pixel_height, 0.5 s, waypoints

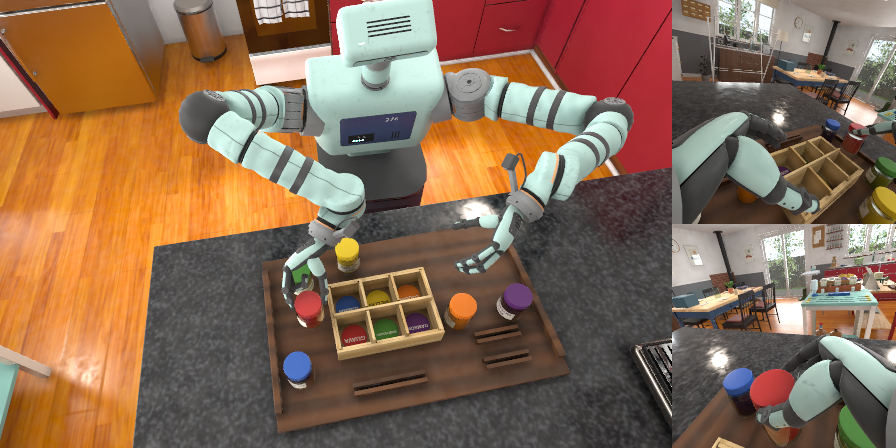R -92 720 314, 12 62 -78, -99 0 -15, 29, tips 12 9 105, 12 65 105, 5 37 56. L 190 673 396, -84 54 6, 7 0 100, 70, tips 13 2 105, 18 -80 106, 4 -80 106. Base. Camera 856, -4 83 56, 100 5 0

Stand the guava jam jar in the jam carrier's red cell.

R343301175499474500485t503518498i502484497m500501497 L459244183500500500501t500500500i500500500m500500500 B500500500
